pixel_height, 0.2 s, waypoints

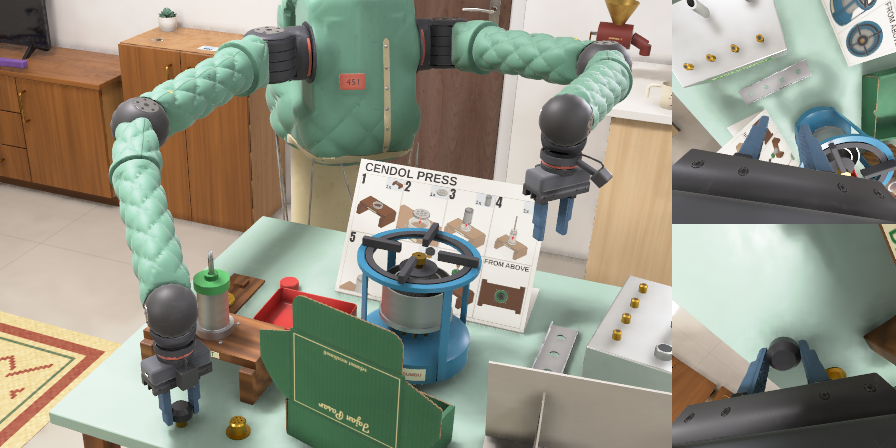R -258 964 1162, 0 100 0, 78 0 63, 41. L 392 692 1339, 0 100 0, -89 0 -46, 42. Base. Camera 992, 1 45 89, 100 -1 0

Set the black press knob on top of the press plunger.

R180408033500500500491 L549229301 B500500500
